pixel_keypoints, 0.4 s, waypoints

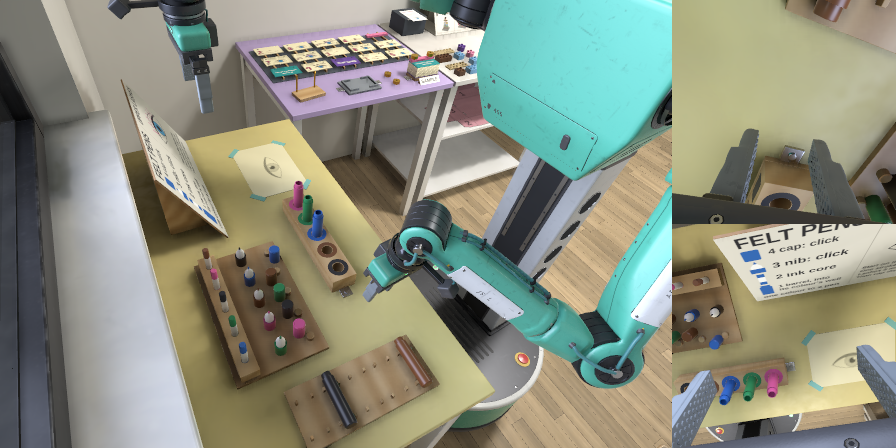R -250 -243 742, -8 68 72, -46 -67 58, 110. L 83 128 808, -28 58 77, -78 33 -53, 40. Base. Camera 733, 8 -69 -72

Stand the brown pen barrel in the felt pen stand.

R349194500 L563566482546648457572630449 B500500500
